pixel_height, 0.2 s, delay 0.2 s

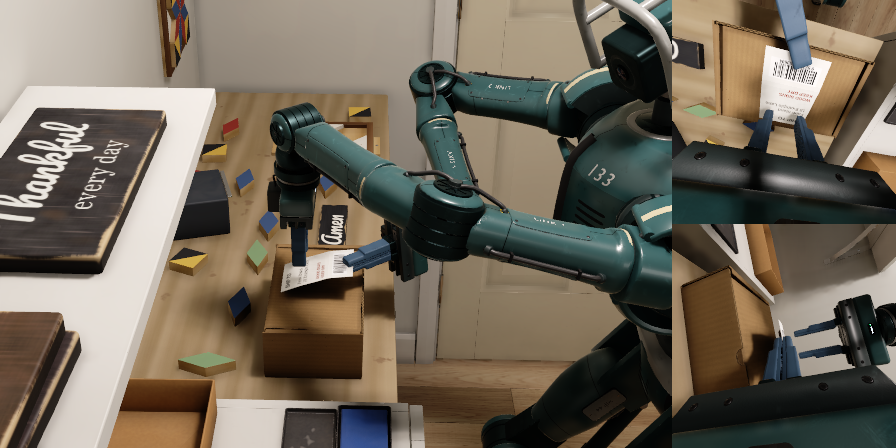R 26 847 1274, -87 10 -48, -12 -99 1, 0. L -53 828 1277, 0 100 1, -4 1 -100, 30. Base. Camera 978, 0 52 85, 100 0 0

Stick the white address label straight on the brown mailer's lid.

R351277103500500500499 L291273106500499500500
